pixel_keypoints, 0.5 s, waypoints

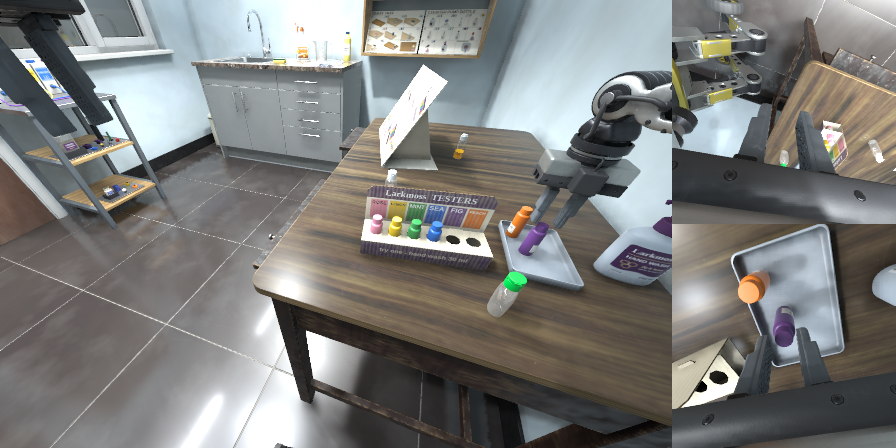R 406 -11 459, 0 78 63, 91 26 -31, 26. L -244 -102 225, 25 80 55, 20 -60 78, 26. Base. Camera 375, 0 -78 -63

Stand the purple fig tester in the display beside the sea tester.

R744415525692496521719505521 L114100499 B500500500
